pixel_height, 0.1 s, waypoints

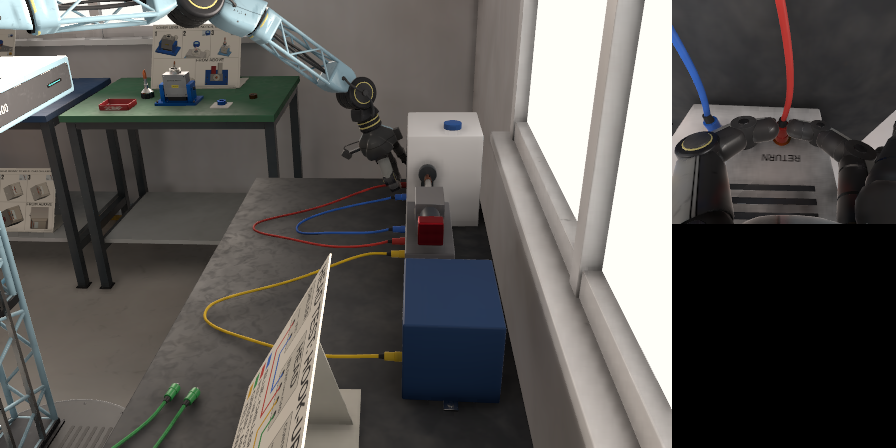R 143 696 1671, 39 92 -4, 11 -1 99, 7, tips 0 -18 157, 30 126 155, 0 13 160, -30 125 157. Camera 749, -2 43 90, 100 4 0

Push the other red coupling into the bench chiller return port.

R397184055500500500493t500499500i500501499m500500500r500501499
